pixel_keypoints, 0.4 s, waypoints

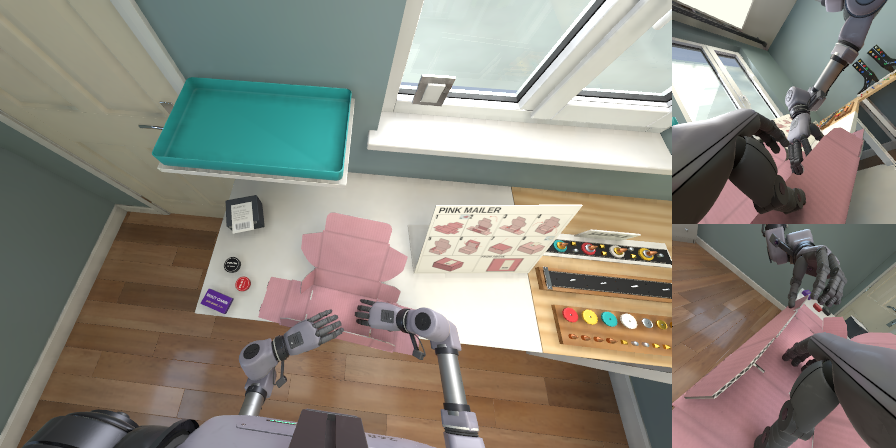R 135 326 785, -2 34 94, -99 -15 3, 96, tips 16 -12 122, 26 105 124, 5 108 125, -16 106 122, -40 102 103. L -15 326 708, 69 -2 73, -62 51 60, 60, tips 16 -9 124, 24 -84 125, 5 -84 125, -14 -85 122, -36 -85 109. Base. Head 7 69. Camera 1644, 0 -36 -93

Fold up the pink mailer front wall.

R546646507553646506523639506t499504501i500500500m500496501r500500500l500501500 L460701474486678474500670480t498493500i500499500m500500500r500500500l500500500 B500500500
